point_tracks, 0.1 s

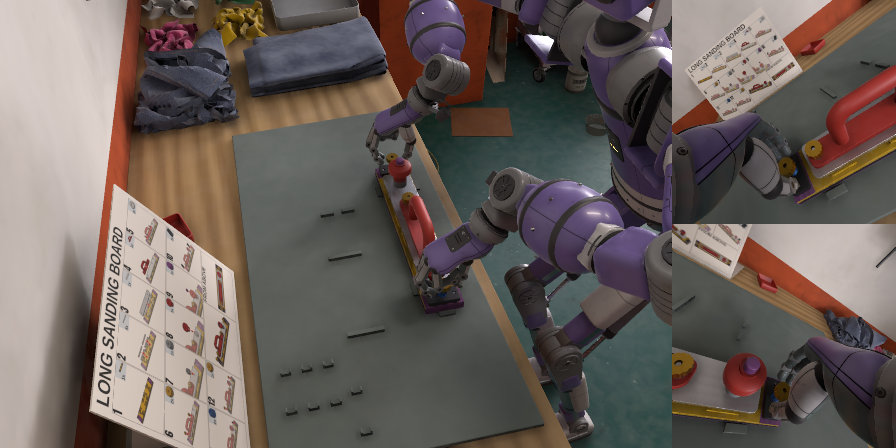R 121 -143 1357, 7 71 70, -99 -5 15, 34, tips 15 23 124, 23 71 125, 6 71 125, -10 40 64. L 188 103 1097, 7 71 70, 98 -19 10, 33, tips 15 -23 124, 24 -71 125, 6 -71 125, -10 -40 64. Base. Camera 915, -7 -71 -70
0: (390.9, 109.9, 1.273)
1: (403.9, 157.0, 1.353)
2: (378.9, 156.2, 1.361)
3: (0.015, 0.023, 0.124)
4: (0.023, 0.071, 0.125)
5: (0.006, 0.071, 0.125)
6: (-0.010, 0.040, 0.064)
10: (446.7, 234.0, 1.013)
11: (457.4, 279.1, 1.099)
12: (428.1, 285.2, 1.094)
13: (0.015, -0.023, 0.124)
14: (0.024, -0.071, 0.125)
15: (0.006, -0.071, 0.125)
16: (-0.010, -0.040, 0.064)
base: (0.000, 0.000, 0.000)

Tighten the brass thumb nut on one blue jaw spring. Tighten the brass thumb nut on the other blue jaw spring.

0: (390.9, 109.3, 1.275)
1: (403.0, 152.8, 1.363)
2: (379.6, 159.1, 1.353)
3: (0.015, 0.022, 0.124)
6: (-0.010, 0.040, 0.066)
10: (446.2, 233.3, 1.014)
11: (453.2, 274.0, 1.108)
12: (431.6, 289.8, 1.086)
13: (0.015, -0.022, 0.124)
15: (0.006, -0.071, 0.126)
16: (-0.010, -0.040, 0.066)
